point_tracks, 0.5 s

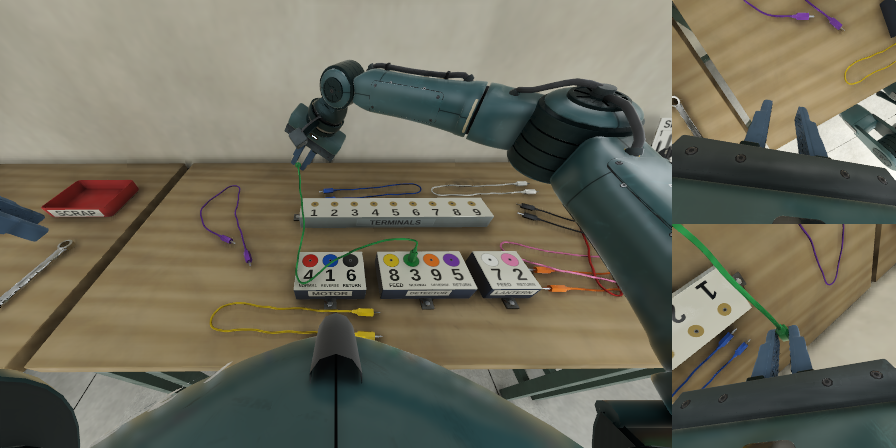R -85 -148 533, -47 38 80, -83 -50 -25, 14. L -421 0 307, 22 48 85, 74 48 -47, 30. Base. Head 0 46. Camera 428, 0 -70 -72
0: (320.1, 123.8, 0.437)
1: (305.2, 164.7, 0.537)
2: (292.9, 156.7, 0.529)
10: (-154.1, 160.1, 0.205)
11: (29.8, 232.0, 0.295)
12: (25.9, 214.7, 0.318)
base: (0.000, 0.000, 0.000)
head: (0.000, 0.798)

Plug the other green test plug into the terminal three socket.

0: (350.9, 108.6, 0.429)
1: (322.7, 157.3, 0.508)
2: (316.3, 150.9, 0.507)
10: (-154.1, 160.1, 0.205)
11: (29.8, 232.0, 0.295)
12: (25.9, 214.6, 0.318)
head: (0.002, 0.797)
